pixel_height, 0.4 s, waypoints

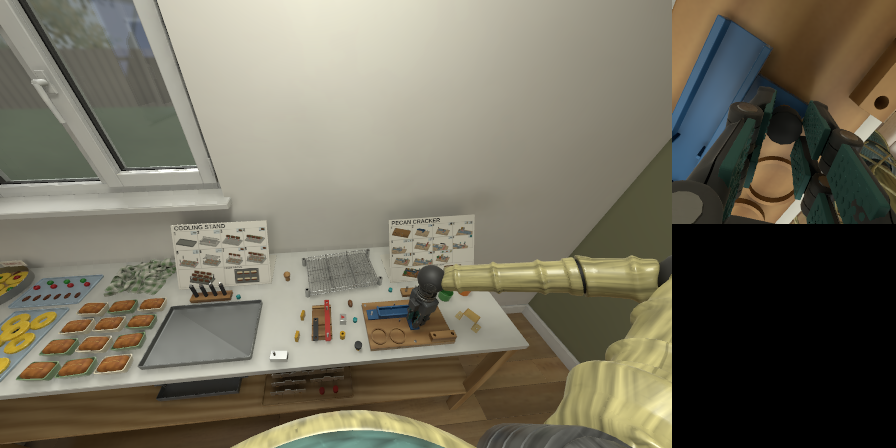R 304 795 468, 0 100 0, 36 0 -93, 24. Base. Camera 865, 0 60 80, 100 0 0

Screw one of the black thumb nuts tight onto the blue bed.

R415318070500526500492 B500500500
